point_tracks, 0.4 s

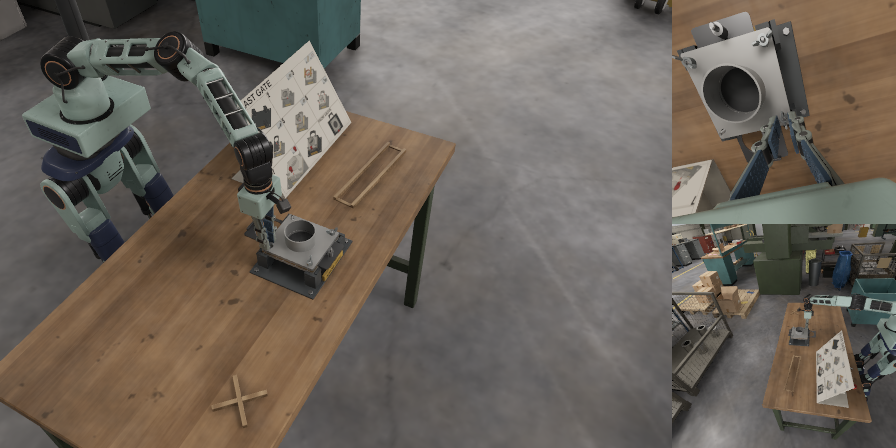R -172 37 1418, 2 69 72, -45 65 -61, 17. Base. Camera 1140, -1 -69 -72
0: (260.8, 203.5, 1.331)
1: (270.1, 232.9, 1.429)
2: (262.4, 242.6, 1.407)
base: (0.000, 0.000, 0.000)

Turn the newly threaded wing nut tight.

0: (261.5, 203.4, 1.331)
1: (262.7, 229.0, 1.438)
2: (270.4, 246.2, 1.398)
